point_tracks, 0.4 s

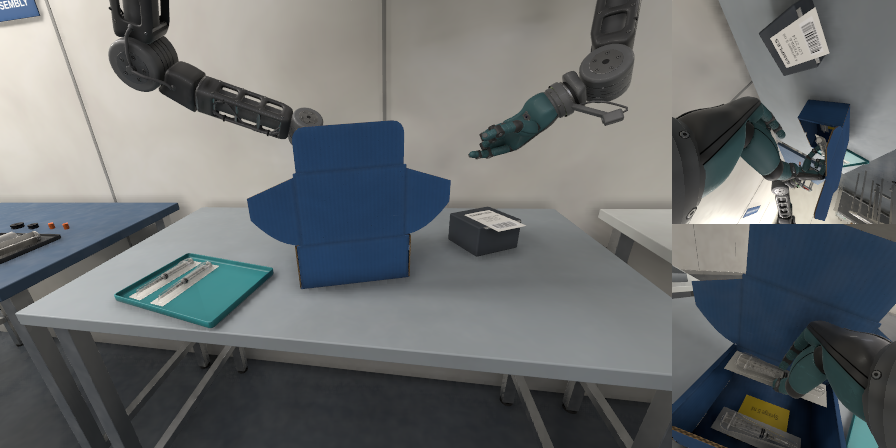R 26 -27 660, 38 89 23, 8 22 -97, 8, tips 15 29 125, 16 59 125, 7 45 63, -10 44 55. L 290 -156 618, -95 29 -10, 0 -33 -94, 29, tips 15 -16 124, 15 -77 125, 6 -43 74, -10 -40 66. Base. Camera 366, -6 -93 -37
0: (325.2, 157.2, 0.632)
1: (346.6, 209.3, 0.674)
2: (348.1, 211.7, 0.646)
3: (0.015, 0.029, 0.125)
4: (0.016, 0.059, 0.125)
5: (0.007, 0.045, 0.063)
6: (-0.010, 0.044, 0.055)
10: (534.5, 128.7, 0.630)
11: (486.6, 137.1, 0.594)
12: (475.7, 151.1, 0.641)
13: (0.015, -0.016, 0.124)
14: (0.015, -0.077, 0.125)
15: (0.006, -0.043, 0.074)
16: (-0.010, -0.040, 0.066)
base: (0.000, 0.000, 0.000)

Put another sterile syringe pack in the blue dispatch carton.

0: (325.2, 160.6, 0.635)
1: (346.6, 212.5, 0.673)
2: (347.7, 214.3, 0.653)
3: (0.017, 0.043, 0.121)
4: (0.018, 0.049, 0.122)
10: (534.2, 128.8, 0.630)
11: (486.2, 137.2, 0.595)
12: (475.4, 151.2, 0.641)
15: (0.006, -0.043, 0.075)
16: (-0.010, -0.040, 0.065)
